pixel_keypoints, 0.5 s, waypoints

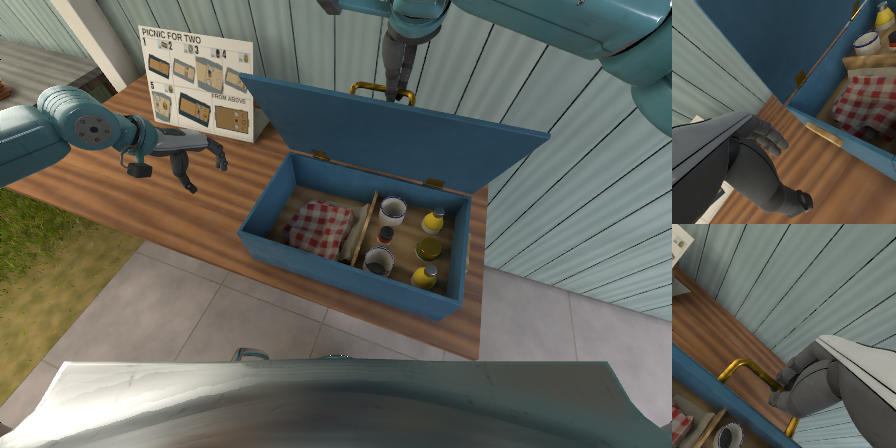R 93 -217 423, -1 53 85, 33 -80 50, 0, tips 15 38 124, 21 52 125, 4 52 125. L -282 -105 563, 0 54 84, -56 69 -45, 65, tips 15 -7 125, 21 -86 126, 4 -86 126. Base. Head 0 57. Camera 629, 0 -54 -84

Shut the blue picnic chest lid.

R546296493532412484535401487t501511496i499492497m500497498 L343358501356444503385412498t500500500i500500500m500500500 B500500500 E499499
